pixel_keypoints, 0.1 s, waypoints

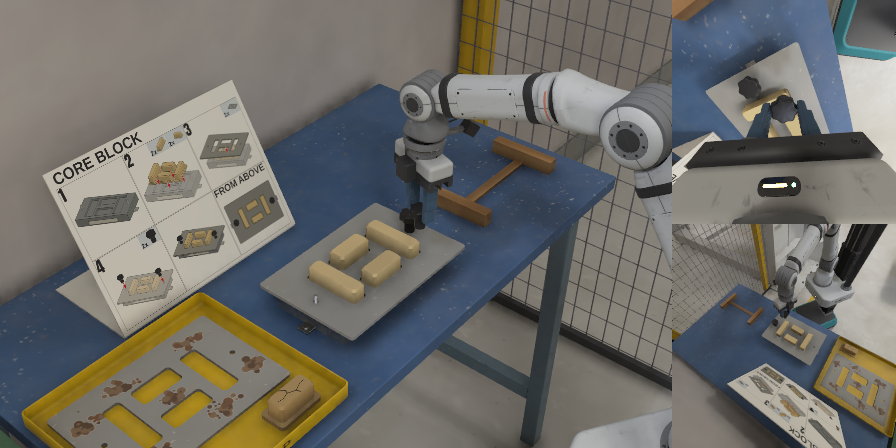R 147 -26 1692, 1 80 60, 49 52 -70, 37. Base. Camera 1124, -1 -80 -59

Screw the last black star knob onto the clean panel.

R571398491558477488578495495 B500500500
